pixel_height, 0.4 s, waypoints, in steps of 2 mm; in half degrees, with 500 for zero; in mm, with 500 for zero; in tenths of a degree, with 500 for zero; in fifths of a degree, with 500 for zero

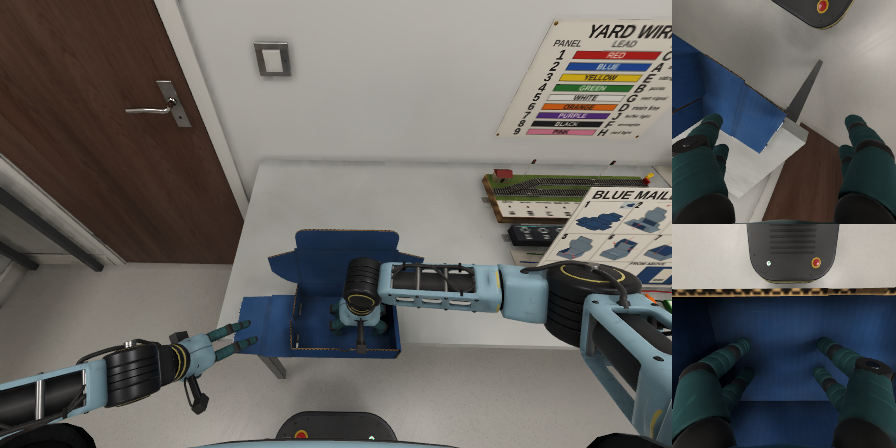R 49 687 223, 0 100 0, -100 0 1, 67, tips 19 -42 131, 19 41 131, -19 41 131, -19 -41 131. L -243 661 160, 20 91 37, -85 35 -40, 112, tips 18 71 129, 19 -71 128, -19 -71 128, -19 71 128. Base. Head 1 53. Camera 1504, 0 80 60, 100 0 0

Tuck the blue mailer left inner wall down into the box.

R356324405500500500501t500500500i500501500m500501500r500500500 L214359414526515526499t500497501i500504501m500503501r500496501 B500500500
